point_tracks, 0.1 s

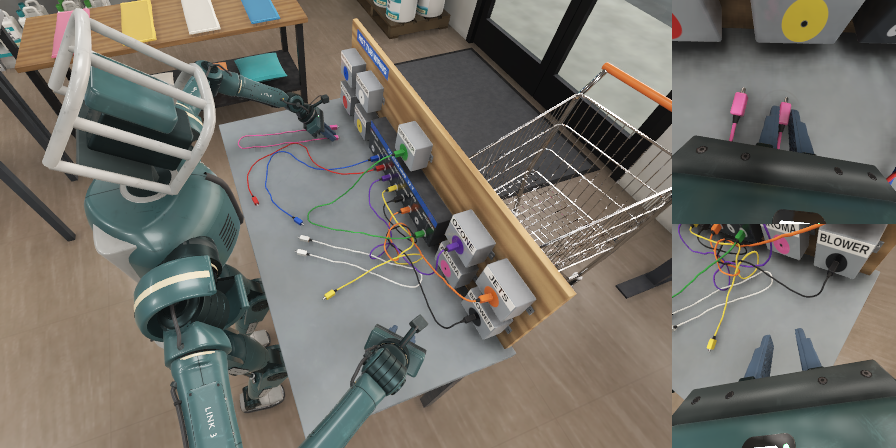R 149 250 835, 32 -2 95, 87 41 -29, 32. L -14 -336 1421, 64 40 65, 7 82 -57, 14. Base. Camera 1824, 1 -58 -82
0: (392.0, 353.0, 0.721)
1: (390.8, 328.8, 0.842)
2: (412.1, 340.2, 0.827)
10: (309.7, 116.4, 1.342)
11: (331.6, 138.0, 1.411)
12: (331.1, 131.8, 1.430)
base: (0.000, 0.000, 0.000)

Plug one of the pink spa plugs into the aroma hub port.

0: (392.1, 353.0, 0.721)
1: (391.0, 328.8, 0.842)
2: (412.2, 340.3, 0.827)
10: (309.5, 116.3, 1.341)
11: (331.4, 136.6, 1.414)
12: (331.0, 133.0, 1.425)
